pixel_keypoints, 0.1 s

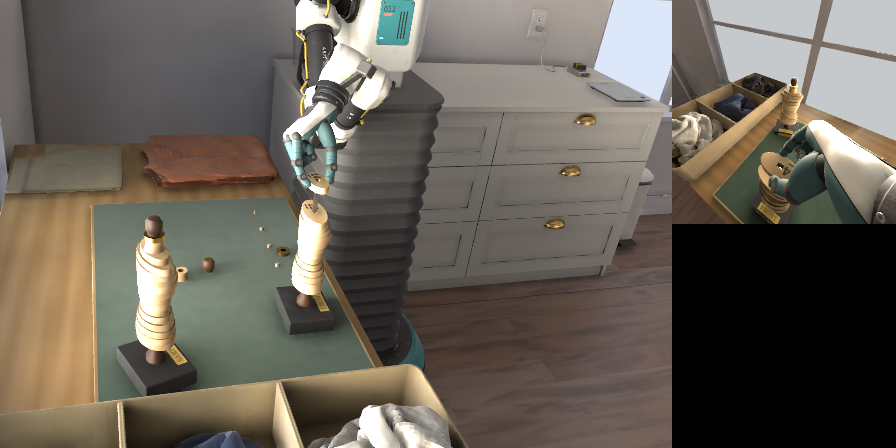R -35 -80 1228, 17 99 5, -86 17 -49, 18, tips 17 23 124, 17 67 126, 6 45 63, -10 43 56, -22 42 51. Base. Camera 822, 11 -87 -47

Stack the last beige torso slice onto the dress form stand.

R468333502485432499474435505t503526492i502474491m500500500r500500500l501499501 B500500500
